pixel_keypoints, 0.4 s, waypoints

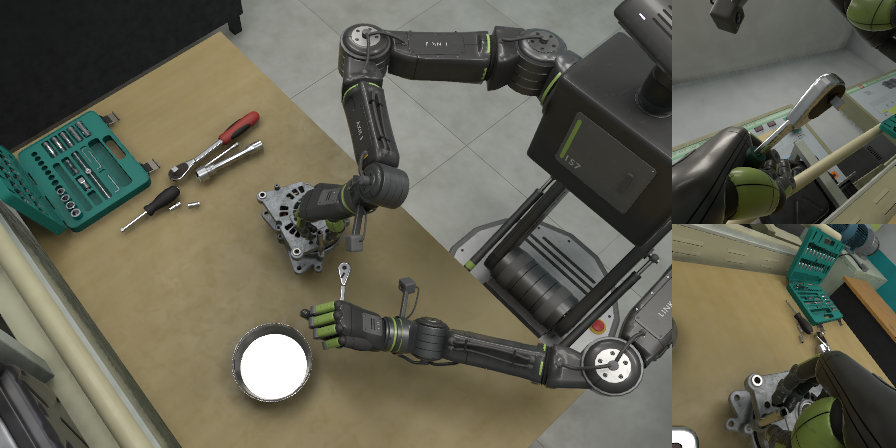R -29 19 1207, -1 49 87, -95 -26 14, 19, tips 15 30 124, 24 65 125, 6 64 125, -10 40 66, -22 39 59. L -57 174 1106, -94 20 29, 35 51 79, 0, tips 26 -67 106, 21 -44 62, 5 -40 64, -10 -36 59, -18 -33 50. Camera 1968, -1 -47 -88

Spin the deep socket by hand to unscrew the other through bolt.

R483464500492516501476509500t500503501i500497501m500495500r500500500l500500500 L532631499468651500464644500t501483485i499505499m500500499r499498498l502497499
